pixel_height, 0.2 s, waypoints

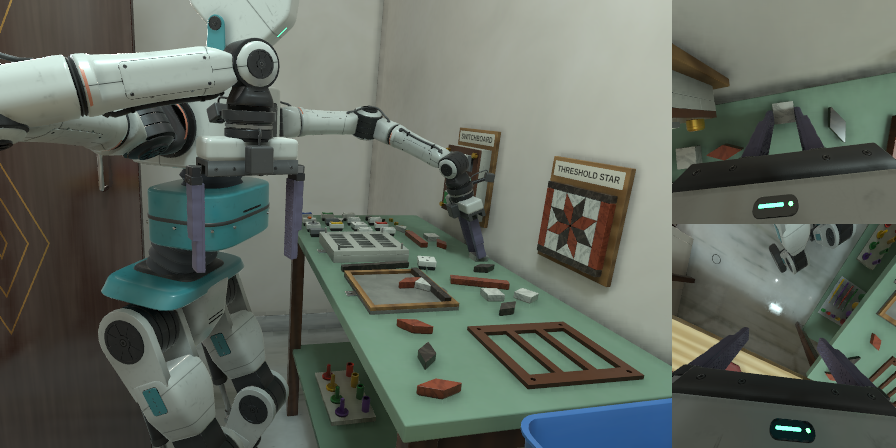R -114 211 622, 0 100 0, 83 0 56, 128. L 419 366 1231, 38 92 7, 20 0 -98, 38. Base. Camera 392, 1 25 97, 100 -6 0

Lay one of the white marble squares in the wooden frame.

L476249029500500500490
